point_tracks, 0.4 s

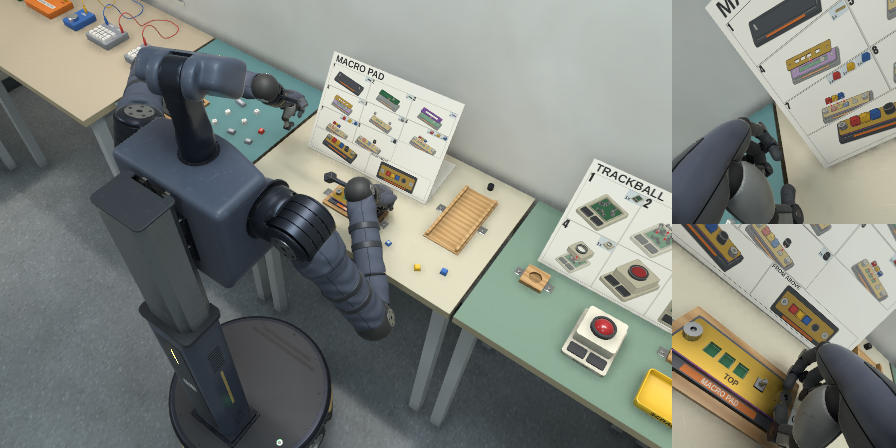R 106 -30 1574, 1 63 78, 57 -64 51, 9, tips 17 29 108, 18 63 108, 7 45 63, -10 43 56, -22 41 51. L -120 -301 1673, 1 62 79, -47 70 -54, 17, tips 17 -24 106, 17 -70 108, 6 -43 74, -10 -40 66, -21 -39 59. Base. Camera 1236, -1 -62 -78
0: (374.9, 183.0, 1.480)
1: (370.2, 215.8, 1.566)
2: (375.9, 209.1, 1.581)
3: (0.017, 0.029, 0.108)
4: (0.018, 0.063, 0.108)
5: (0.007, 0.045, 0.063)
6: (-0.010, 0.043, 0.056)
7: (-0.022, 0.041, 0.051)
10: (291.6, 88.9, 1.578)
11: (291.2, 125.2, 1.663)
12: (297.6, 117.7, 1.683)
13: (0.017, -0.024, 0.106)
14: (0.017, -0.070, 0.108)
15: (0.006, -0.043, 0.074)
16: (-0.010, -0.040, 0.066)
17: (-0.021, -0.039, 0.059)
base: (0.000, 0.000, 0.000)

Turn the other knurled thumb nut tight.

0: (374.7, 182.3, 1.481)
1: (374.7, 215.6, 1.566)
2: (370.8, 207.9, 1.584)
3: (0.017, 0.029, 0.107)
7: (-0.021, 0.041, 0.051)
10: (291.7, 88.8, 1.579)
11: (291.3, 125.2, 1.663)
12: (297.7, 117.7, 1.683)
13: (0.018, -0.024, 0.106)
